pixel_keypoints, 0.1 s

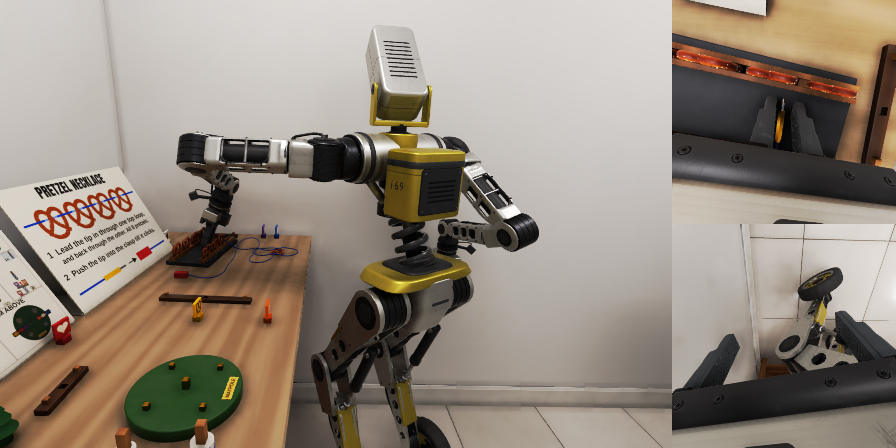R 378 214 1302, -2 96 28, 27 27 -92, 110. L -428 54 1220, -41 87 29, 11 -27 96, 18. Base. Camera 1208, 4 -96 -27

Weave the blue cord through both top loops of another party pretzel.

R609541500 L380473500375521499370526499 B500500500
